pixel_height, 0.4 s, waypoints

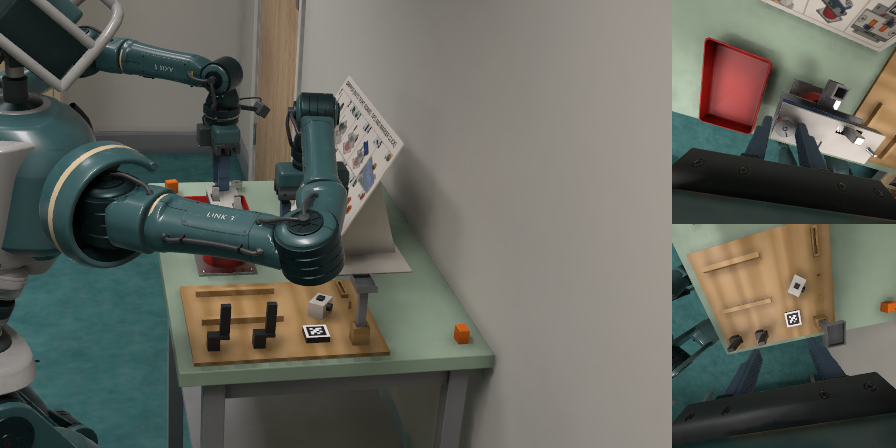R 5 743 1580, 0 100 0, 98 0 22, 64. L -167 800 1927, 1 100 0, 32 -1 -95, 33. Base. Camera 930, 3 41 91, 100 -7 0

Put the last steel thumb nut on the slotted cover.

R307235187500500500499 L209160163501497500500 B500500500
